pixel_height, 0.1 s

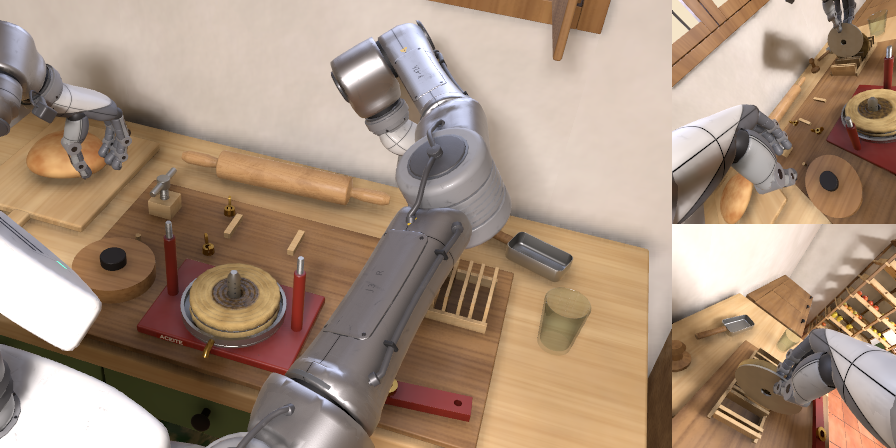R 184 735 995, 0 100 1, 95 1 -30, 0, tips 17 43 134, 25 57 135, 6 56 134, -12 55 131. L -304 706 1001, 0 100 0, -70 0 -71, 30, tips 15 -28 134, 25 -74 135, 6 -74 135, -11 -74 131. Base. Camera 929, 5 62 78, 100 -7 0

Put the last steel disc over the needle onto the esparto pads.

R409193216507503509500t504529486i497486494m500493496r500495498 L099163224500500500499t500500500i500499500m500501500 B500500500
